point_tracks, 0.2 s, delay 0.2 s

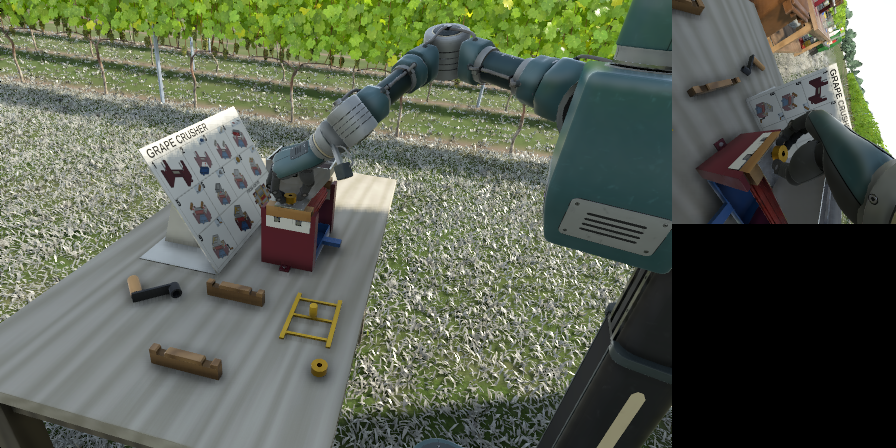R -97 -59 853, -12 60 79, -99 -3 -13, 20, tips 15 29 124, 23 63 125, 6 64 126, -10 43 56, -22 42 51. Base. Camera 1325, 8 -87 -48
0: (291.4, 153.8, 0.758)
1: (298.9, 195.4, 0.855)
2: (280.1, 194.7, 0.850)
3: (0.015, 0.029, 0.124)
4: (0.023, 0.063, 0.125)
5: (0.006, 0.064, 0.126)
6: (-0.010, 0.043, 0.056)
7: (-0.022, 0.042, 0.051)
base: (0.000, 0.000, 0.000)

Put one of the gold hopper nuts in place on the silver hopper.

0: (286.5, 154.2, 0.758)
1: (295.2, 196.6, 0.853)
2: (283.7, 195.2, 0.854)
3: (0.016, 0.041, 0.121)
4: (0.023, 0.059, 0.124)
5: (0.006, 0.055, 0.122)
6: (-0.011, 0.044, 0.055)
7: (-0.021, 0.041, 0.051)
